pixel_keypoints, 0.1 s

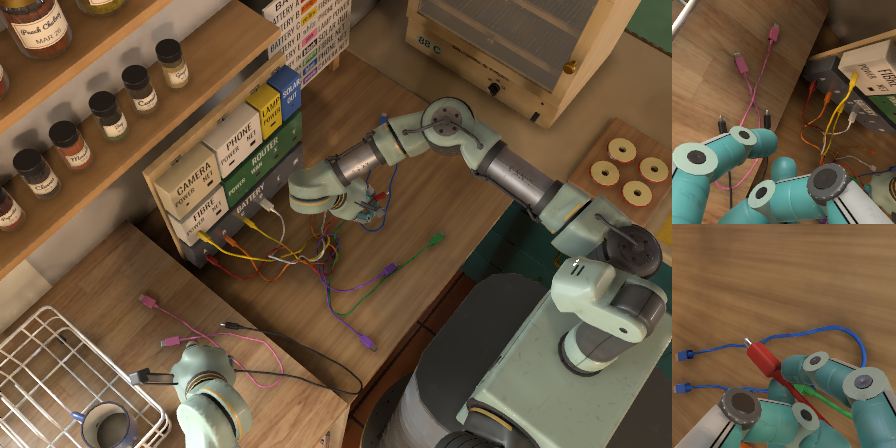R 78 -50 1433, 53 5 84, -68 62 39, 14, tips 0 29 102, 8 2 145, -8 3 145. L -223 203 1051, -30 -18 94, -32 -91 -27, 21, tips 0 -28 100, 12 -7 146, -11 -7 146. Base. Camera 1333, 2 -45 -89

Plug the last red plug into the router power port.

R505461486532455493527465489t500500499i489499495m510499495 L369733500356674501364702499t500500500i501499499m500500500 B500500500
